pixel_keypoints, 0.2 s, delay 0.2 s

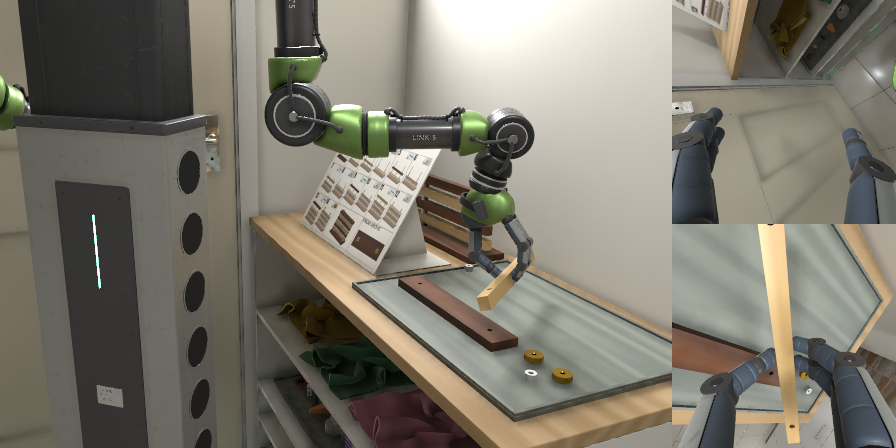R 291 81 1086, 31 95 4, 82 -24 -52, 12, tips 0 -14 145, 12 15 147, -12 15 147. L -418 13 1398, 33 43 84, -30 89 -34, 126, tips 0 75 145, 12 -74 147, -12 -74 147. Base. Camera 475, 2 -96 -28

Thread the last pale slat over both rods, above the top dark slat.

R624462504644557514655550529t500517492i500484493m500483493 L276470500t500500500i500500500m500500500 B500500500
